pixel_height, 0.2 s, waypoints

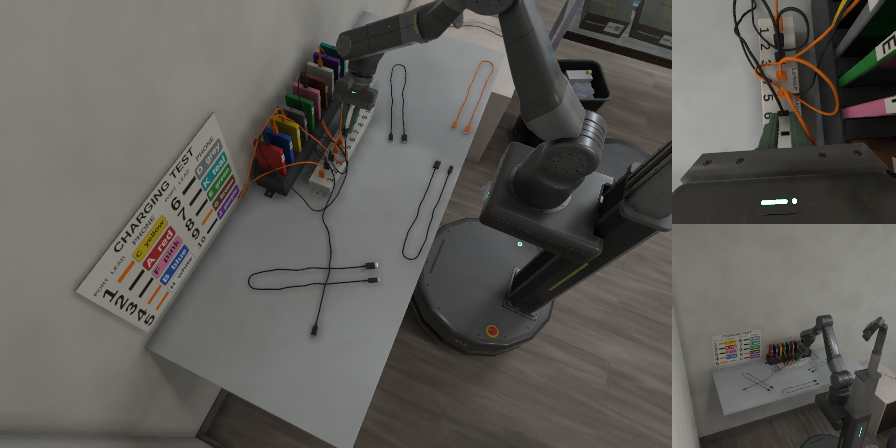R 32 928 783, -22 86 -45, -91 -2 41, 15. Base. Camera 991, 0 89 46, 100 0 0

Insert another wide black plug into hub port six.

R346128053500500500486 B500500500
